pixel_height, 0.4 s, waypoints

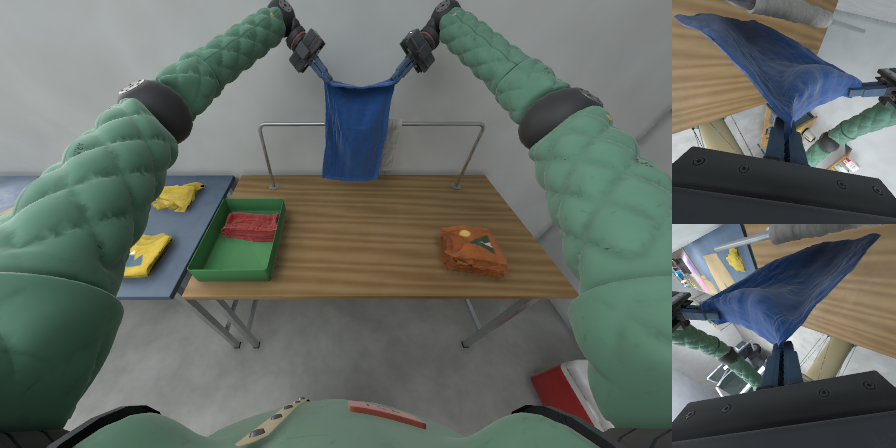R 195 208 848, -66 66 -35, 70 71 1, 3. L -28 207 846, 66 67 -34, 71 -70 0, 3. Base. Head 0 46. Camera 729, 0 73 69, 100 0 0

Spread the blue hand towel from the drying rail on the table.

R395086493500500500501 L329086494500500500501 B500501500
